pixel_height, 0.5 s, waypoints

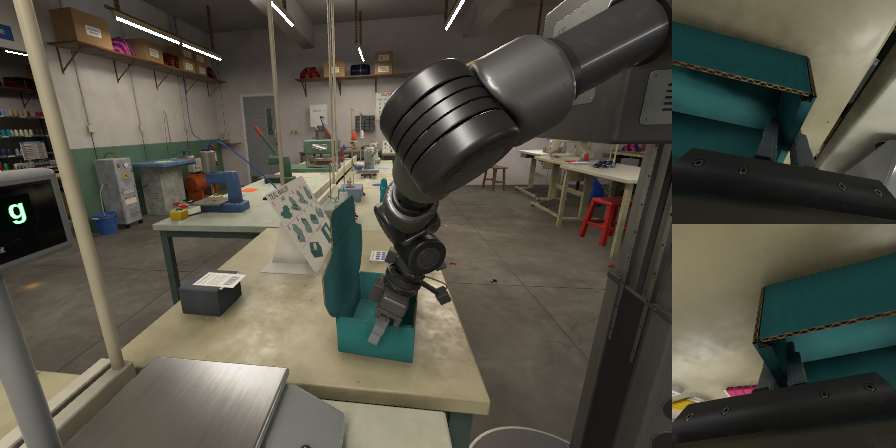R 131 421 784, -36 93 10, -26 0 -96, 9. L 68 401 566, -35 93 11, -28 1 -96, 16. Base. Camera 454, -1 28 96, 100 3 0

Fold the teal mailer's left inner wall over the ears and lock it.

R388290030500499500491 L374333053499501501484 B500500500
